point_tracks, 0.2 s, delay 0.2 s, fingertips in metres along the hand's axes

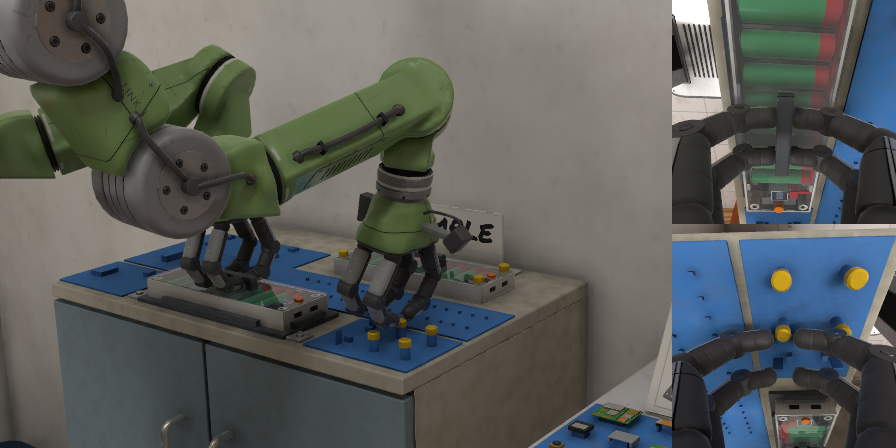R 57 106 1237, -10 93 35, -64 21 -74, 14, tips 19 -15 130, 18 15 130, -18 15 130, -18 -14 130. L -126 80 1357, 6 97 25, 62 -23 75, 5, tips 18 11 127, 18 -10 126, -18 -11 127, -18 10 127. Base. Camera 427, -4 -97 -24
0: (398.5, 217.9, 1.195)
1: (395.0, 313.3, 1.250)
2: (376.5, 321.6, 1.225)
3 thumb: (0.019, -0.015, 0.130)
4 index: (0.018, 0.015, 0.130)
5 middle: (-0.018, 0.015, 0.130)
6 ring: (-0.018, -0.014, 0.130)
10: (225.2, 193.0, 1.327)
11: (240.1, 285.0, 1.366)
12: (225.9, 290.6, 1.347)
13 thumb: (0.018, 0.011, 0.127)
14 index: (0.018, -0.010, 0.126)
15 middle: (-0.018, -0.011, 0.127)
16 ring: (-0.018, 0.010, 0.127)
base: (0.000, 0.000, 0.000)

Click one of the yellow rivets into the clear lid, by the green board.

0: (400.6, 218.5, 1.196)
1: (394.6, 314.7, 1.248)
2: (380.5, 321.1, 1.229)
3 thumb: (0.019, -0.012, 0.130)
4 index: (0.018, 0.011, 0.131)
5 middle: (-0.018, 0.008, 0.130)
6 ring: (-0.018, -0.006, 0.131)
10: (226.4, 187.3, 1.326)
11: (240.1, 279.8, 1.366)
12: (224.9, 285.3, 1.346)
13 thumb: (0.018, 0.013, 0.127)
14 index: (0.018, -0.011, 0.126)
15 middle: (-0.018, -0.012, 0.127)
16 ring: (-0.018, 0.011, 0.127)
